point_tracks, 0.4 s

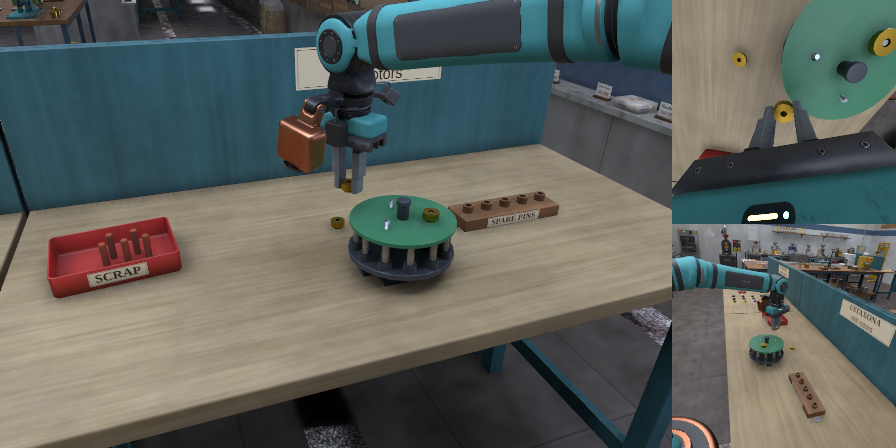R 21 -69 862, -1 87 49, 78 31 -54, 25. Base. Camera 1294, 0 -88 -48
0: (349.2, 111.4, 0.803)
1: (337.0, 178.3, 0.874)
2: (358.4, 185.5, 0.850)
base: (0.000, 0.000, 0.000)

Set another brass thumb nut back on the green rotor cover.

0: (387.7, 119.4, 0.745)
1: (377.8, 195.5, 0.800)
2: (389.7, 193.8, 0.805)
